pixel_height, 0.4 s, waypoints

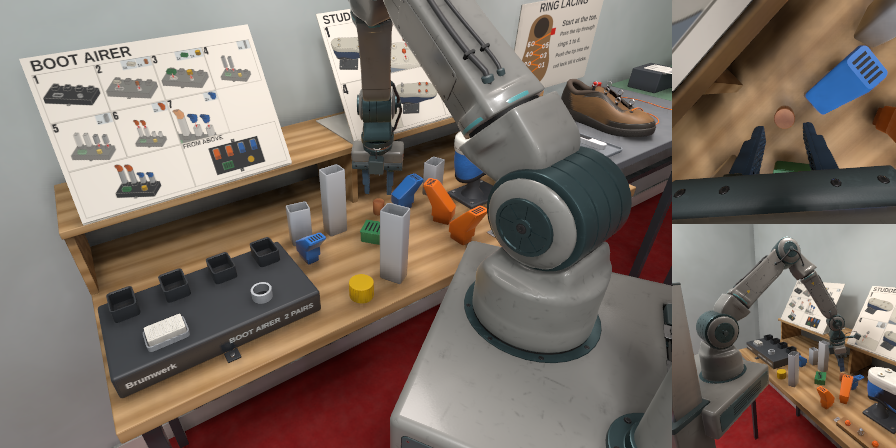R 74 526 925, 3 98 20, 99 0 -17, 41. Base. Camera 603, -3 56 83, 100 5 0

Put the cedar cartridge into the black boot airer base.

R378200036501500501500 B500500500
